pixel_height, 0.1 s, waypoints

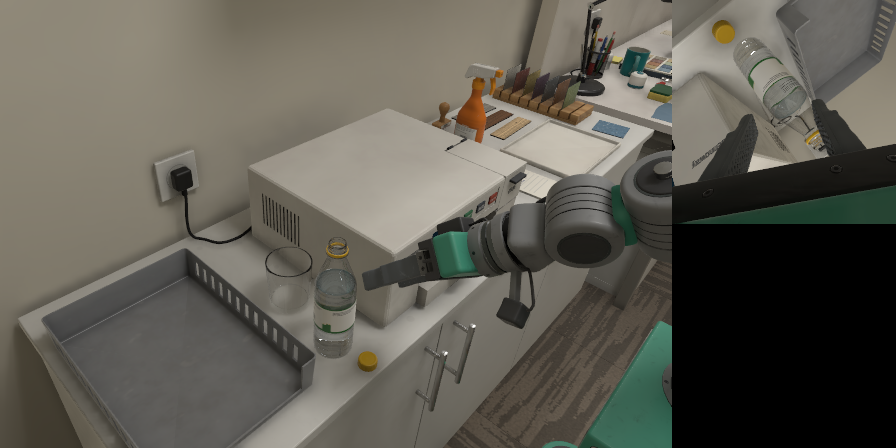R 89 464 519, -66 66 37, -72 -41 -55, 60. Camera 652, 2 59 81, 100 -4 0

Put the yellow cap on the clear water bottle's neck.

R392332090535465480500
